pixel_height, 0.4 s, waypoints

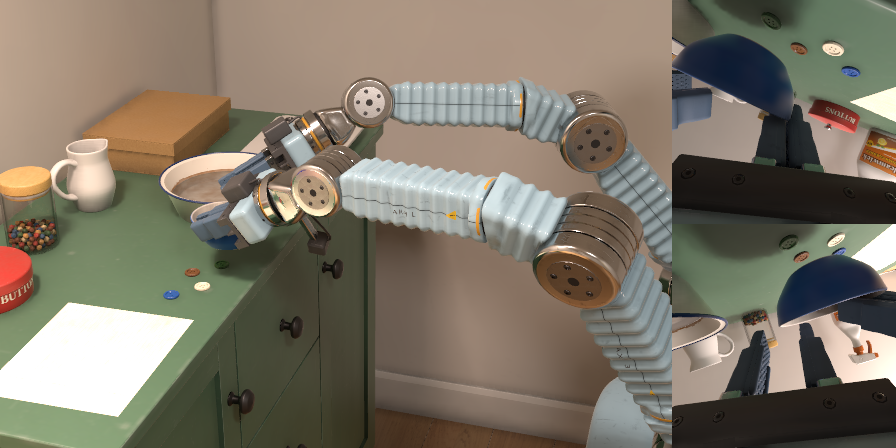R -154 617 1402, -85 47 -23, 18 -16 -97, 32. L -180 631 1311, -74 48 47, -39 26 -88, 6. Camera 717, -1 43 90, 100 1 0

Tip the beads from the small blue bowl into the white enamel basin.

R218199085500500500500 L205225087500500500494
